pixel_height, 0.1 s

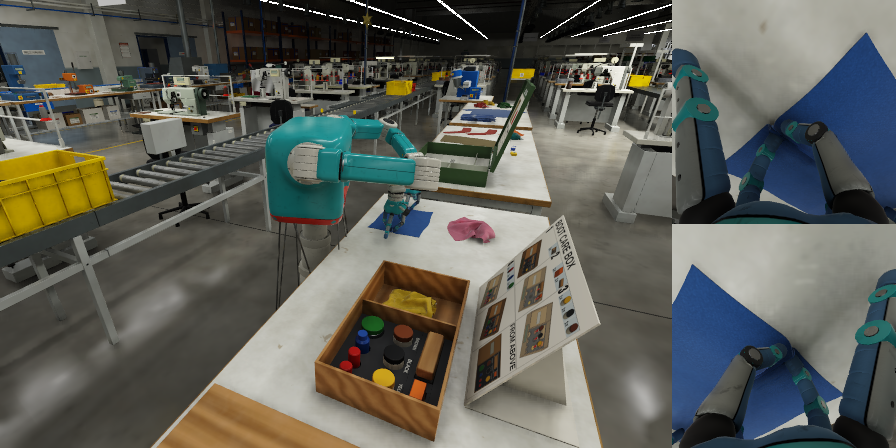R 221 603 1210, 0 100 0, -90 0 44, 3, tips 0 -5 123, 96 0 109, 0 11 123, -94 0 111. L 325 603 1421, 1 100 0, 90 0 -44, 3, tips 0 5 123, 93 0 112, 0 -11 123, -95 0 110. Base. Camera 616, 0 43 90, 100 1 0

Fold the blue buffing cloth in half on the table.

R393228012500500500497t500505500i500500500m500495500r498500498 L409207012500500500497t500496500i504500496m500504500r498500499 B500500500
